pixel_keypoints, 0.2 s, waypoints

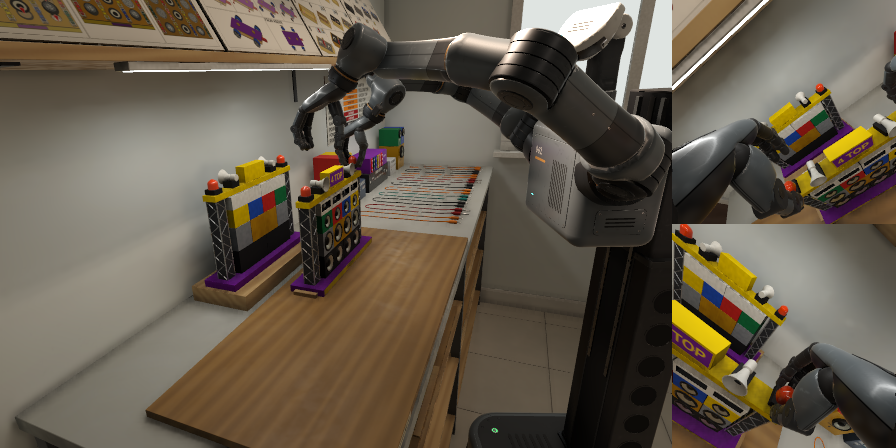R 47 -180 1188, 4 94 34, -91 -11 39, 23, tips 16 27 123, 25 66 125, 6 67 125, -14 60 121. L -30 -184 932, 5 94 34, 93 8 -36, 54, tips 17 -11 124, 27 -82 125, 6 -82 125, -16 -82 121. Base. Camera 508, -5 -94 -34

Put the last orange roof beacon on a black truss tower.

R514346502520410504510409499t502517496i499491497m500494498r500501500 L483295499503378498470378500t500501500i500500500m500500500r500500500 B500500500
